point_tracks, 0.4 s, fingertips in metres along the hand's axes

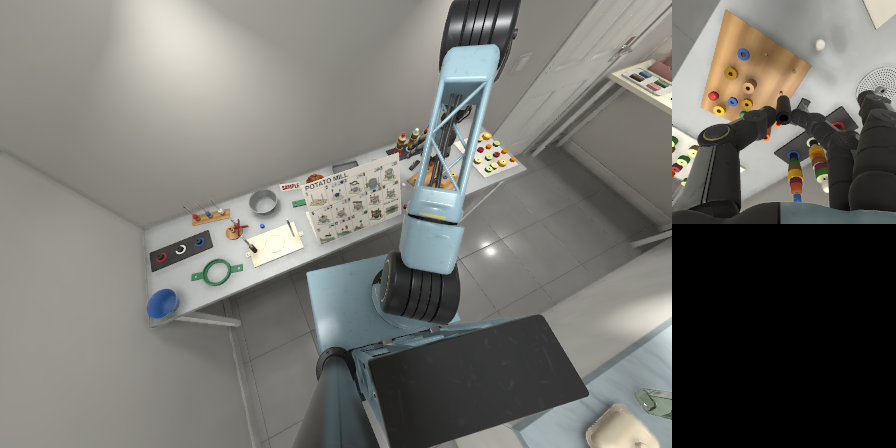R 457 -325 1084, 0 45 89, -93 -34 17, 15, tips 0 -21 175, 30 99 175, 0 18 177, -30 99 175. Base. Camera 984, 0 -45 -89
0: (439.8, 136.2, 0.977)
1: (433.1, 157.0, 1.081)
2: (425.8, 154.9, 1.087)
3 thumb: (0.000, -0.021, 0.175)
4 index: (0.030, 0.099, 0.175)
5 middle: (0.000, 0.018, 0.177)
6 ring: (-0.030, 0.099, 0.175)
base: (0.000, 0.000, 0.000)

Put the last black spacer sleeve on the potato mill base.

0: (448.8, 116.2, 0.880)
1: (438.9, 140.9, 0.985)
2: (434.2, 139.5, 0.989)
3 thumb: (0.000, -0.013, 0.173)
4 index: (0.030, 0.098, 0.176)
5 middle: (0.000, 0.005, 0.173)
6 ring: (-0.030, 0.098, 0.176)
